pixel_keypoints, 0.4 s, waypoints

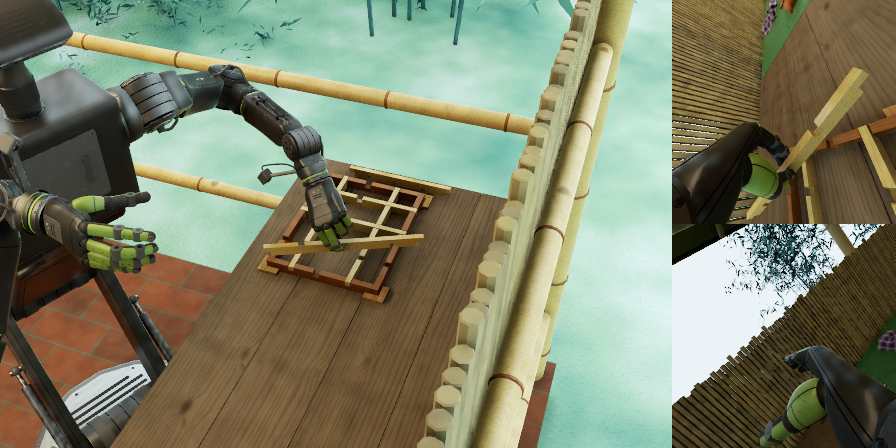R -264 -8 1076, 97 -9 24, 25 52 -82, 96, tips 15 -12 123, 21 106 124, 4 106 125, -13 107 122, -28 104 102. L 5 39 1651, 44 68 59, -3 -64 76, 6, tips 15 -36 123, 22 -57 125, 7 -57 125, -10 -40 58, -19 -35 60. Base. Camera 1998, -3 -75 -66

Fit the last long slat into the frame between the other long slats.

R218502500307458500311522500 L481454517502498525507505530t503474488i498515494m498513494r500500499l501499500
